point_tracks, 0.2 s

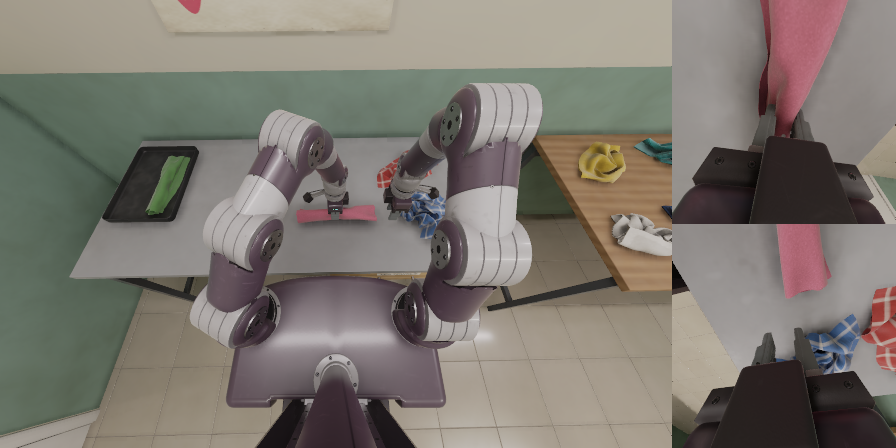R 191 -40 757, 0 46 89, 0 -89 46, 30. L -4 -41 834, 0 46 89, 4 89 -46, 25. Base. Head 0 62. Camera 1565, 0 -47 -88
0: (400.8, 190.1, 0.651)
1: (392.3, 217.5, 0.746)
2: (390.6, 204.9, 0.769)
10: (333.7, 193.5, 0.728)
11: (334.2, 217.4, 0.824)
12: (333.7, 206.9, 0.845)
base: (0.000, 0.000, 0.000)
head: (0.001, 1.083)

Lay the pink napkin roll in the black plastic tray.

10: (332.1, 188.7, 0.713)
11: (332.9, 213.1, 0.810)
12: (332.2, 203.6, 0.829)
